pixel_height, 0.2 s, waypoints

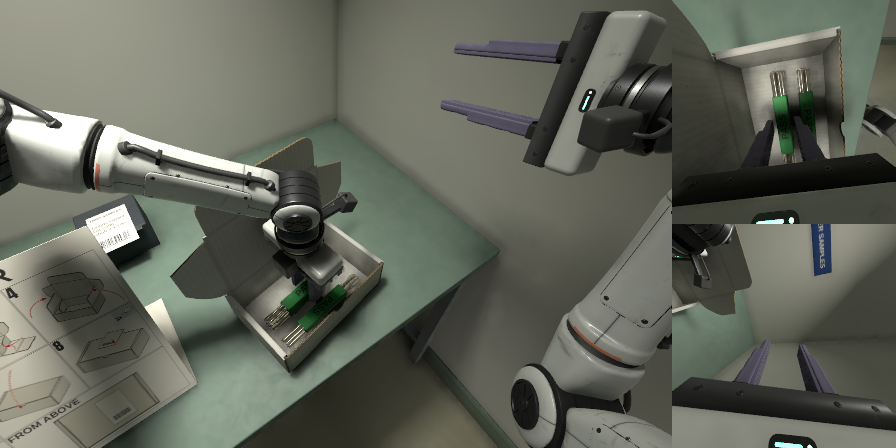R 153 188 389, -53 26 81, 11 -93 36, 52. L -56 545 304, -3 99 10, 72 9 -68, 37. Base. Head 2 50. Camera 580, 0 77 64, 100 0 0

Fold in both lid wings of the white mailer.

R460078393 L306279065 B500500500 E499500
